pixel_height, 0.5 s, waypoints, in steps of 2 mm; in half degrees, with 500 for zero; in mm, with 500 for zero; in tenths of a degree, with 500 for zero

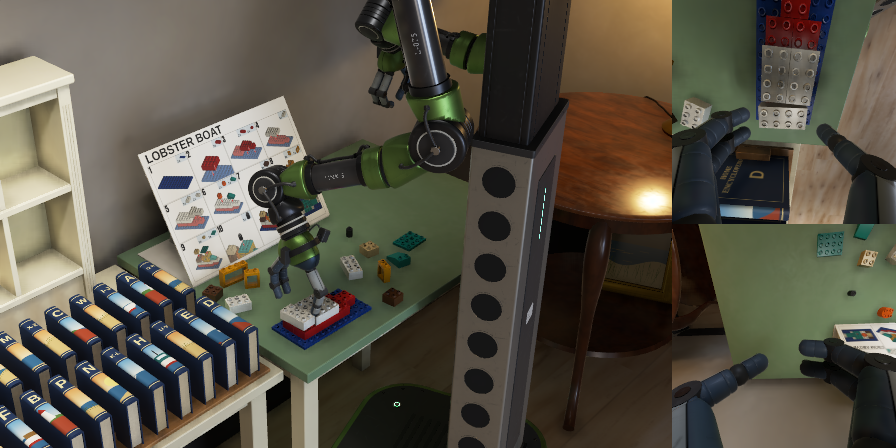R 138 971 2169, 0 100 0, -64 0 -77, 30, tips 0 -24 130, 12 23 131, -12 23 131. L -66 1143 1623, -2 100 1, 72 2 -70, 73, tips 0 45 145, 12 -45 147, -12 -45 146. Base. Camera 1967, 0 51 86, 100 -1 0

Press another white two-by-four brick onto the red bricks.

R392102498500500500501t500500500i500500500m500500500 L296294416499494498501t500500500i500500500m500501500
